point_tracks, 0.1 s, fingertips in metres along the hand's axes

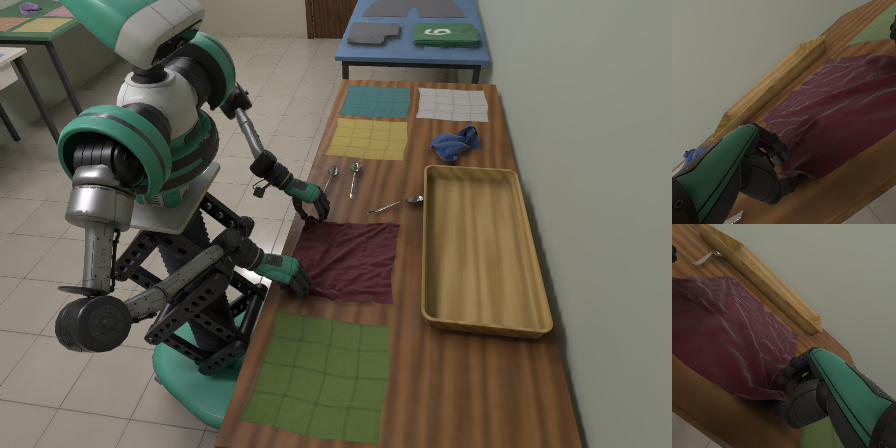R -104 162 1150, 24 74 63, 97 -15 -19, 21, tips 15 29 124, 21 65 125, 4 65 125, -13 66 122, -28 68 109. L -65 -12 1345, 23 76 61, -94 1 34, 22, tips 15 -28 124, 21 -65 125, 4 -65 125, -13 -66 122, -28 -68 109. Base. Camera 1680, -3 -75 -66
0: (279.1, 254.1, 1.074)
1: (286.3, 287.9, 1.154)
2: (301.9, 285.9, 1.146)
3 thumb: (0.015, 0.029, 0.124)
4 index: (0.021, 0.065, 0.125)
5 middle: (0.004, 0.065, 0.125)
6 ring: (-0.013, 0.066, 0.122)
7 little: (-0.028, 0.068, 0.109)
10: (302.0, 186.1, 1.272)
11: (306.7, 218.9, 1.352)
12: (319.8, 218.7, 1.338)
13 thumb: (0.015, -0.028, 0.124)
14 index: (0.021, -0.065, 0.125)
15 middle: (0.004, -0.065, 0.125)
16 ring: (-0.013, -0.066, 0.122)
17 little: (-0.028, -0.068, 0.109)
base: (0.000, 0.000, 0.000)

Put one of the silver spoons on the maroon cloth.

0: (278.9, 253.9, 1.073)
1: (284.3, 287.8, 1.154)
2: (303.0, 285.5, 1.145)
3 thumb: (0.015, 0.025, 0.124)
4 index: (0.021, 0.069, 0.125)
5 middle: (0.004, 0.069, 0.125)
6 ring: (-0.013, 0.069, 0.122)
7 little: (-0.028, 0.072, 0.109)
10: (302.0, 185.9, 1.271)
11: (305.1, 218.8, 1.353)
12: (320.7, 218.6, 1.336)
13 thumb: (0.015, -0.025, 0.124)
14 index: (0.021, -0.069, 0.125)
15 middle: (0.004, -0.069, 0.125)
16 ring: (-0.013, -0.070, 0.122)
17 little: (-0.028, -0.071, 0.109)
